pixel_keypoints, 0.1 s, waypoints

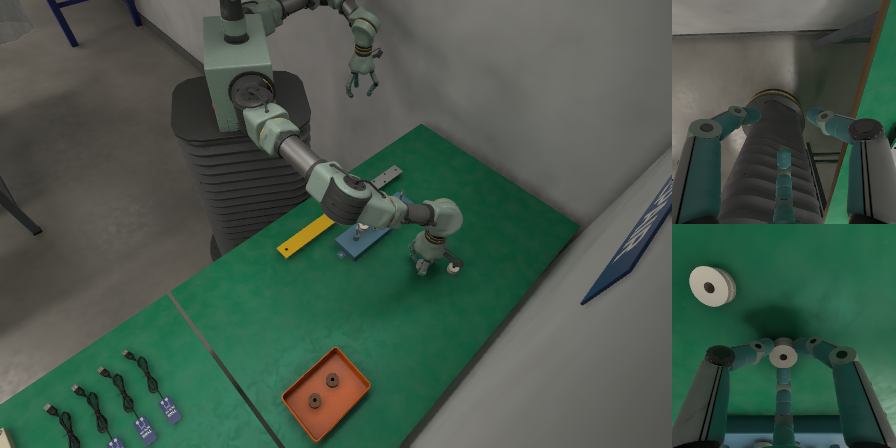R 262 121 1121, -5 59 81, -97 16 -17, 26, tips 0 -21 146, 17 10 146, -18 10 146. L 88 -508 1405, -5 58 81, 95 28 -15, 61, tips 0 38 146, 33 -19 146, -33 -19 147. Base. Camera 1787, 4 -58 -81

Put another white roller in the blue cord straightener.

R596518483591551484581553486t500512495i485491492m515491492 L525255500533303500511295501t500501500i501500500m500499500 B500500501
